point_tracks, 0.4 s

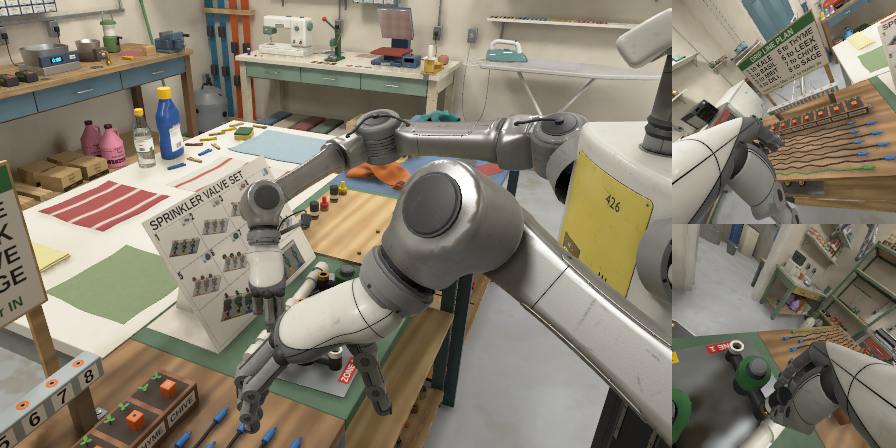R -118 186 1043, -1 89 46, 10 46 -88, 19, tips 15 32 135, 26 68 136, 6 67 136, -11 47 60. L -16 170 517, 0 89 46, 100 -1 4, 104, tips 9 10 133, 25 -112 135, 7 -113 135, -11 -113 131. Base. Camera 1567, 1 -89 -46
0: (271.9, 265.9, 0.987)
1: (274.8, 311.8, 1.060)
2: (274.9, 324.2, 1.025)
3: (0.015, 0.032, 0.135)
4: (0.026, 0.068, 0.136)
5: (0.006, 0.067, 0.136)
6: (-0.011, 0.047, 0.060)
10: (317.2, 296.1, 0.462)
11: (382.0, 396.6, 0.519)
12: (254.6, 399.8, 0.515)
13: (0.009, 0.010, 0.133)
14: (0.025, -0.112, 0.135)
15: (0.007, -0.113, 0.135)
16: (-0.011, -0.113, 0.131)
base: (0.000, 0.000, 0.000)

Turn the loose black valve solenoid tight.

0: (272.6, 266.3, 0.987)
1: (272.4, 312.2, 1.060)
2: (278.7, 324.6, 1.026)
3: (0.015, 0.031, 0.134)
4: (0.027, 0.070, 0.136)
5: (0.006, 0.069, 0.135)
10: (317.2, 296.4, 0.462)
11: (381.9, 397.0, 0.519)
12: (254.4, 400.1, 0.515)
base: (0.000, 0.000, -0.001)
